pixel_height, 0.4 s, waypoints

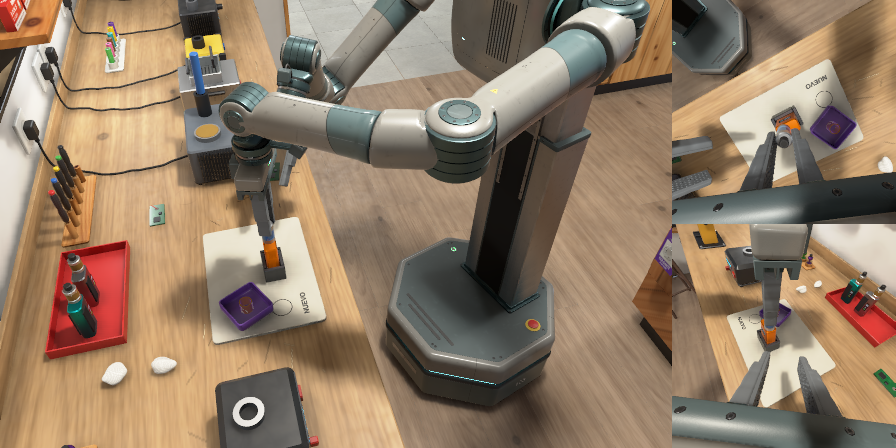R -158 727 891, -26 71 -66, -93 0 36, 44. L -162 744 772, 0 100 0, -10 0 -100, 24. Base. Camera 881, -2 70 72, 100 4 0

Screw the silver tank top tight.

R271177155499500500500 L265223137500501500516 B500499500
